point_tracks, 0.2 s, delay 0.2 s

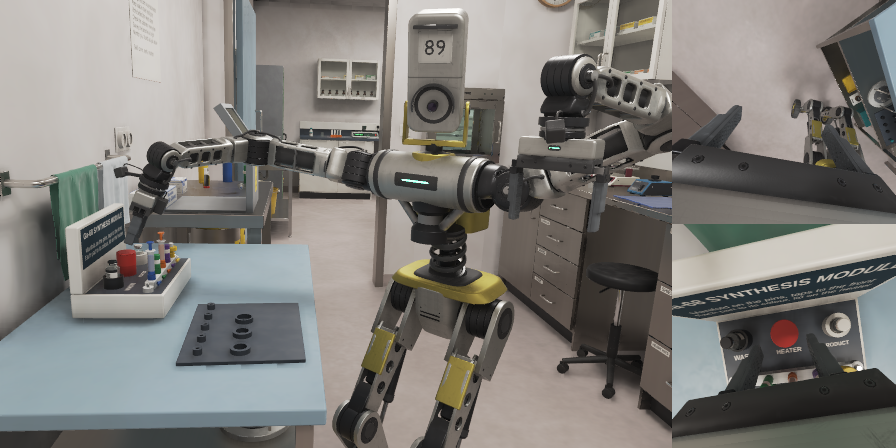R -493 29 1271, -41 90 15, -13 -22 97, 60. L 333 -10 805, -3 98 21, -74 -16 66, 110. Base. Camera 1268, 3 -98 -21
0: (149.8, 189.9, 1.253)
1: (128.2, 239.0, 1.232)
2: (136.5, 231.0, 1.310)
10: (560.5, 137.4, 0.780)
11: (510.7, 210.0, 0.847)
12: (596.0, 223.1, 0.762)
base: (0.000, 0.000, 0.000)

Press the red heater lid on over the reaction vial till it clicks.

0: (191.9, 189.8, 1.260)
1: (158.8, 232.0, 1.234)
2: (166.1, 224.6, 1.312)
10: (560.8, 137.4, 0.780)
11: (511.0, 210.0, 0.847)
12: (596.3, 223.1, 0.762)
